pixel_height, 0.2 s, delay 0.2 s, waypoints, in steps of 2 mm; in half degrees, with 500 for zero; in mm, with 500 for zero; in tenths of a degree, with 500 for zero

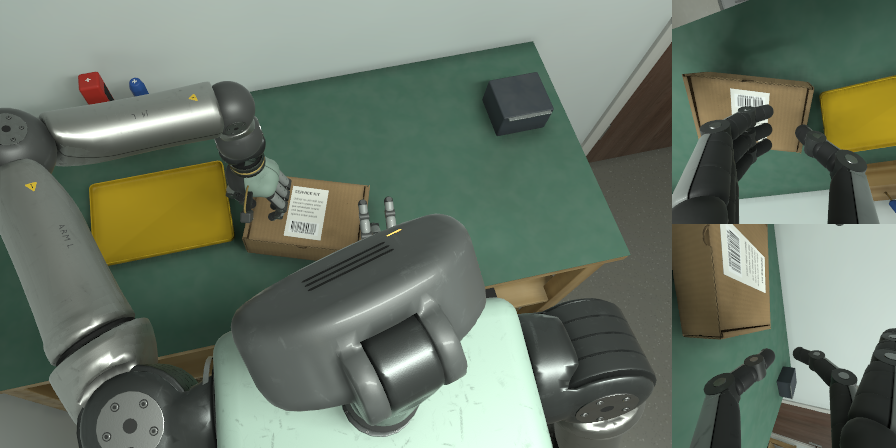R 71 1019 433, -14 30 94, -2 -95 30, 20, tips 0 -20 145, 23 102 129, 0 18 147, -23 101 131. L -139 1003 496, 5 100 -1, -99 5 11, 26, tips 0 23 145, 23 -21 146, 0 -21 146, -23 -21 146. Base. Camera 2004, 0 91 41, 100 0 0

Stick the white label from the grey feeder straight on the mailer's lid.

done
